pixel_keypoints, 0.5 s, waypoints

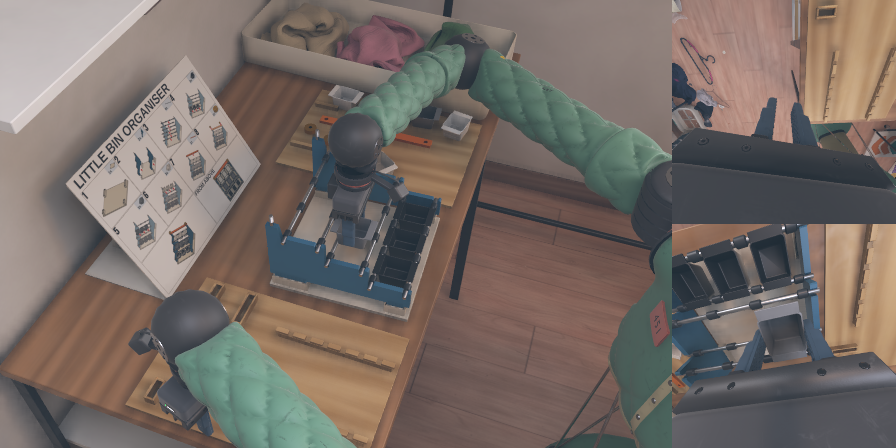R 33 8 1297, 1 69 73, -31 69 -65, 51. L -166 262 961, 0 69 72, 60 -58 55, 22. Camera 1105, 0 -69 -73

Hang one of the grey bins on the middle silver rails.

R518441507521493505511530508 L365715500
